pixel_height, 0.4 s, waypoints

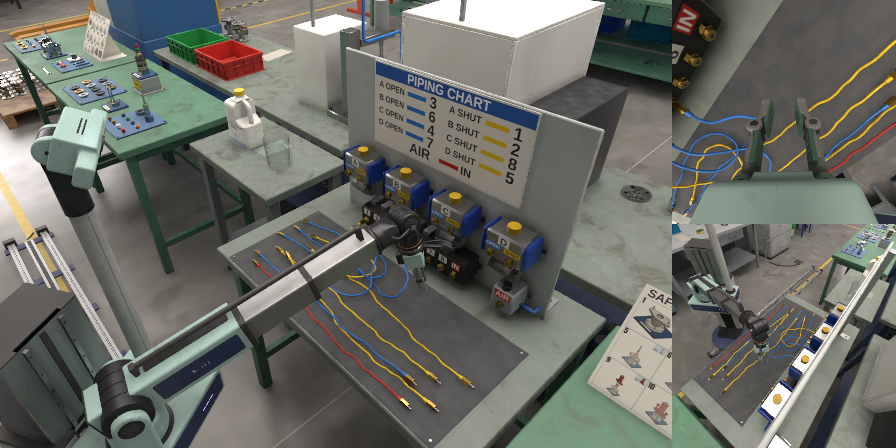R 205 993 1014, 26 96 -2, -11 0 -99, 28. Base. Camera 1125, -3 61 80, 100 4 0

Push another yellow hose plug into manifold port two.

R450324124500553501500 B500500500
